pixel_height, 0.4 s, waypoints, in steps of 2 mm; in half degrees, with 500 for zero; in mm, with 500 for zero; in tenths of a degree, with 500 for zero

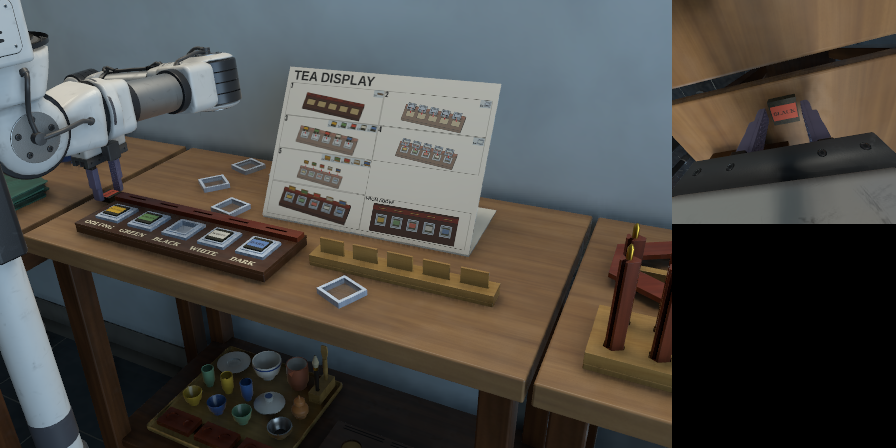R -513 555 1272, 0 100 0, 47 0 88, 46. Base. Camera 1377, -2 46 89, 100 4 0

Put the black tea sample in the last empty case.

R107189411500501500481 B500500500
